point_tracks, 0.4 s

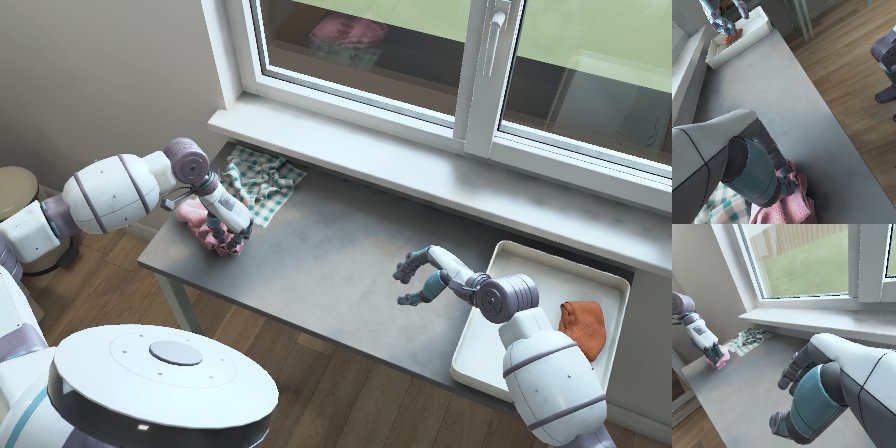R 142 130 1371, -68 44 59, 0 -80 60, 36, tips 22 30 153, 30 86 155, 6 86 154. L -260 39 1585, -18 54 82, -94 -34 2, 0, tips 22 -45 153, 25 -68 155, 9 -54 90. Base. Camera 1315, -4 -60 -80
0: (448.5, 262.2, 1.300)
1: (404.2, 297.4, 1.354)
2: (402.6, 274.4, 1.387)
3: (0.022, 0.030, 0.153)
4: (0.030, 0.086, 0.155)
5: (0.006, 0.086, 0.154)
10: (229.4, 211.9, 1.486)
11: (223.0, 237.9, 1.585)
12: (230.8, 240.8, 1.585)
13: (0.022, -0.045, 0.153)
14: (0.025, -0.068, 0.155)
15: (0.009, -0.054, 0.090)
base: (0.000, 0.000, 0.000)

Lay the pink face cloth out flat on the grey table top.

0: (448.4, 262.1, 1.300)
1: (404.2, 297.4, 1.354)
2: (402.6, 274.4, 1.388)
3: (0.022, 0.031, 0.153)
4: (0.029, 0.086, 0.155)
5: (0.006, 0.087, 0.155)
10: (229.0, 210.5, 1.482)
11: (222.6, 236.7, 1.581)
12: (230.4, 239.6, 1.581)
13: (0.023, -0.064, 0.147)
14: (0.028, -0.050, 0.148)
15: (0.009, -0.053, 0.084)
